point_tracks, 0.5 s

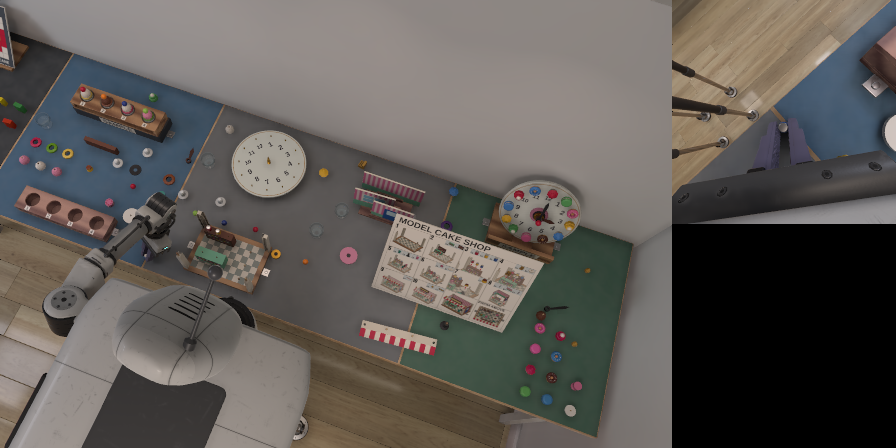R -548 89 1680, -39 59 71, -64 -72 25, 13. Base. Camera 1643, 3 -35 -94
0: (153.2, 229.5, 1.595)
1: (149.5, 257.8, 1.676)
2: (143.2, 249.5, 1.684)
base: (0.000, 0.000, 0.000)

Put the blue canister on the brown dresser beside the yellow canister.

0: (152.7, 217.7, 1.515)
1: (147.5, 247.0, 1.597)
2: (142.2, 239.0, 1.604)
